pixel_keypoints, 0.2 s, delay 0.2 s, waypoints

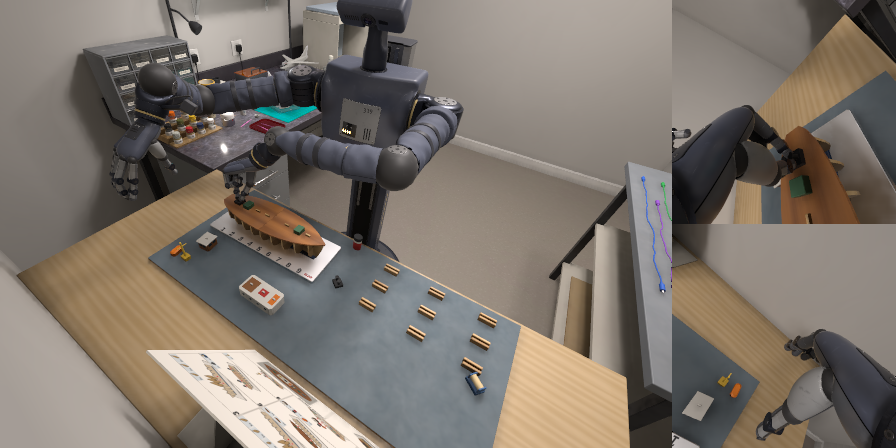R -429 -98 717, -6 74 67, -45 58 -67, 96, tips 15 -12 123, 21 106 124, 4 106 125, -13 107 122, -28 104 102. L -283 -82 891, -24 87 44, 92 35 -19, 0, tips 14 -37 125, 17 -51 125, 7 -45 63, -10 -42 56, -22 -42 51. Base. Camera 671, 6 -74 -67

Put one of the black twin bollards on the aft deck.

R298365500t500500500 L407398498408459497399455499t500505500i499495500m500501501r500500500l501500501 B500500500
